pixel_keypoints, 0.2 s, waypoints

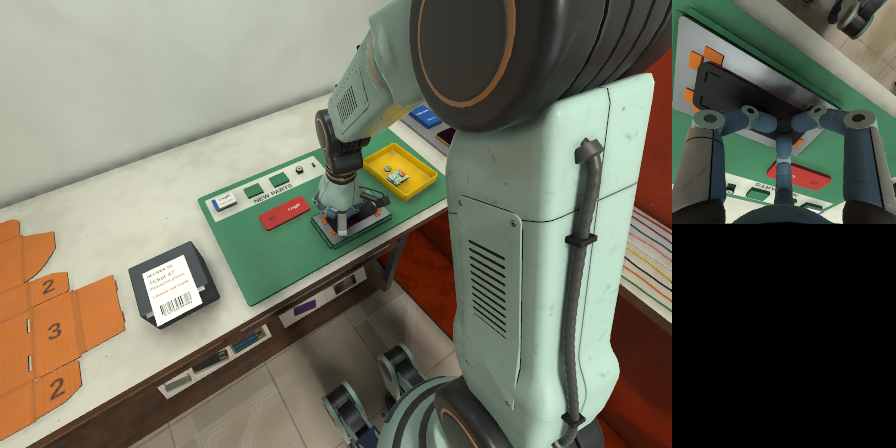R 9 -7 699, -1 59 81, -84 44 -33, 19, tips 0 -17 128, 16 9 128, -15 8 128. Base. Camera 1384, 0 -59 -81

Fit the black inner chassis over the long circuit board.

R502428482510479486493492482t500501501i500500500m500500501 B500500500
